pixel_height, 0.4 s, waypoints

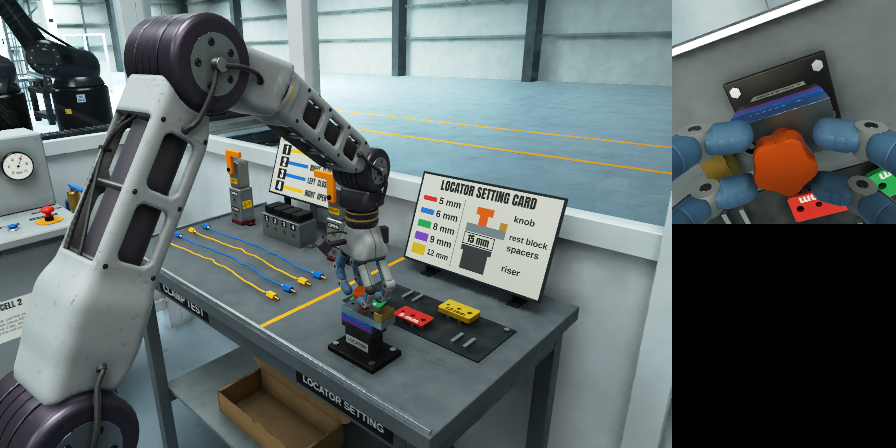R 38 467 871, 0 100 0, -46 0 89, 33, tips 18 -25 130, 18 25 131, -18 24 131, -18 -25 130. Base. Camera 588, -1 34 94, 100 3 0

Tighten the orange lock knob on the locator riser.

R362297121500400500501t500500500i500500500m500501500r500500500 B500500500
